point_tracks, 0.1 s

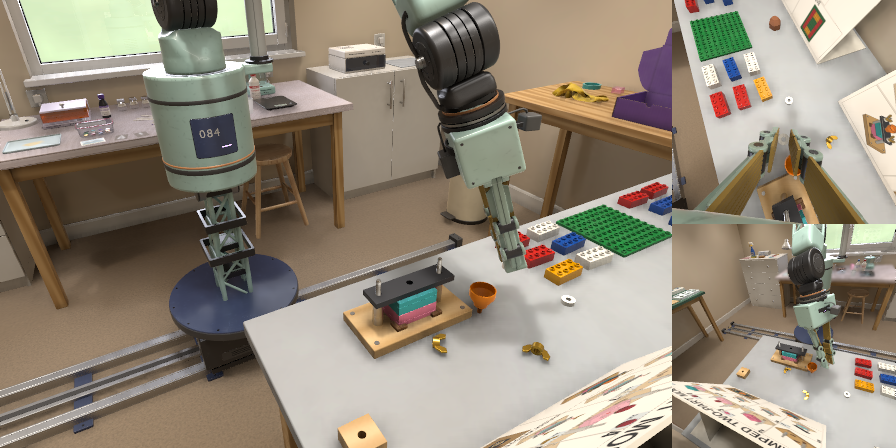R 285 47 710, 39 81 43, -5 49 -87, 21. Camera 500, -3 -87 -49
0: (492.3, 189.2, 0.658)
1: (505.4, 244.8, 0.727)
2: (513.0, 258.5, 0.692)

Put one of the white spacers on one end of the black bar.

0: (465.0, 176.1, 0.639)
1: (481.0, 235.0, 0.707)
2: (486.5, 246.8, 0.677)
